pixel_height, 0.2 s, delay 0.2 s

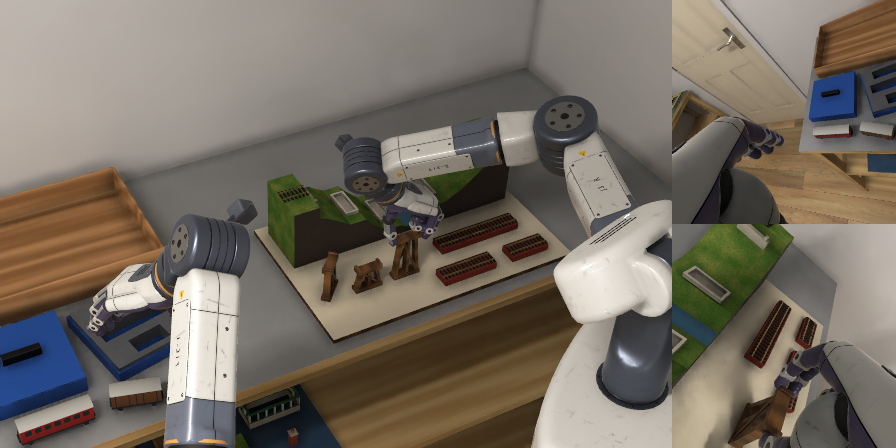R 158 1270 1491, 0 100 0, 88 0 47, 43, tips 15 18 124, 24 77 125, 6 77 125, -10 40 60, -21 39 55. L -204 1004 981, 0 100 0, 88 0 -47, 96, tips 15 12 123, 21 -106 124, 4 -106 125, -13 -107 122, -28 -104 102. Base. Camera 1373, 2 64 77, 100 -3 0

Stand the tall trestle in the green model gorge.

R407224121500496500485t501513498i499493499m500493498r500501496l500501498 B500500500
